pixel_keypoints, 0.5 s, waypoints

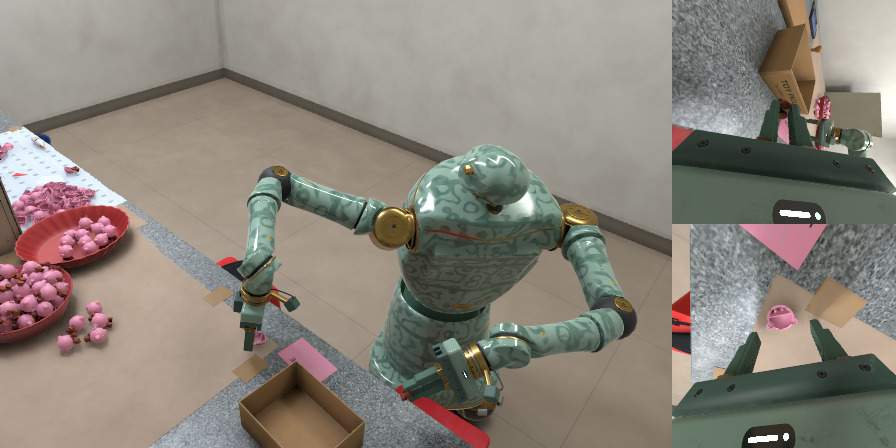R -198 255 1203, -18 79 58, -2 59 -81, 70. L 147 325 1003, -90 43 5, -43 -86 -27, 14. Camera 945, 3 -81 -58

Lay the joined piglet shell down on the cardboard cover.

R400601496418635495413679494 L630708500571741502576753498
